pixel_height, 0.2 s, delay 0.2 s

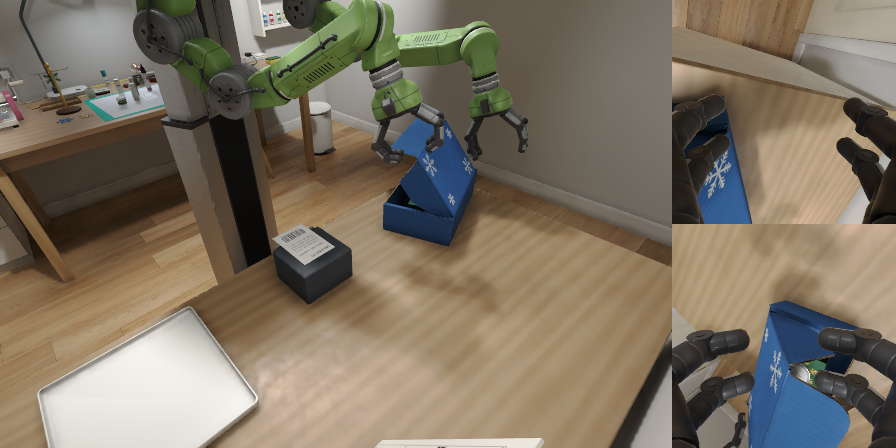R 141 338 678, 37 91 -19, -90 40 16, 46, tips 19 -31 131, 18 31 130, -18 31 130, -18 -31 130. L 385 422 859, 29 93 -24, 79 -38 -48, 91, tips 19 54 147, 18 -54 147, -18 -54 147, -18 54 147. Base. Camera 554, -3 59 81, 100 6 0

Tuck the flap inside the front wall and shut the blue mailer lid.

R416140217522515524499t500500500i500500500m500500500r500500500 L514163127495491508499t500500500i500500500m500500500r500500501 B500500500
